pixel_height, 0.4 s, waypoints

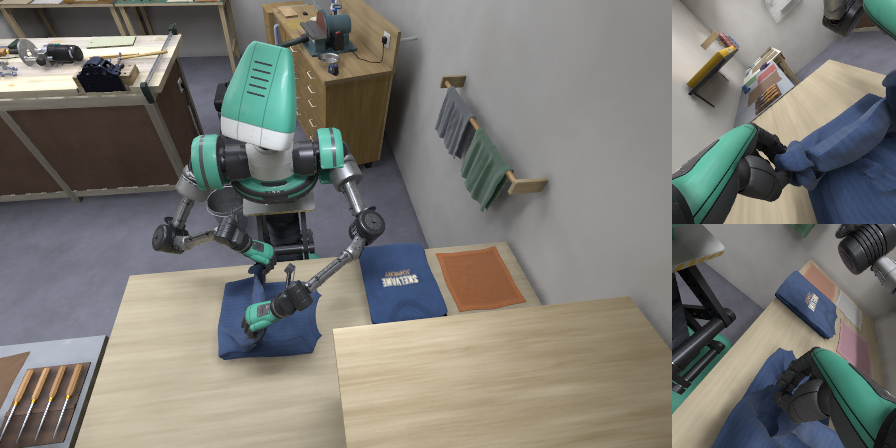R -232 957 617, -16 99 -2, 98 16 11, 1, tips 16 44 122, 20 60 126, 4 59 125, -13 54 122, -27 54 110. L -210 955 403, -14 99 -2, 98 14 12, 3, tips 17 -44 121, 22 -62 125, 4 -61 125, -13 -56 122, -28 -58 109. Base. Camera 1126, 2 77 64, 100 -2 0

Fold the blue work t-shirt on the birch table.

R262263170500500500499t502522489i500483494m500491496r500500500l500500500 L259323171500500500497t502481491i499516494m500507497r500500500l500500500 B500500500
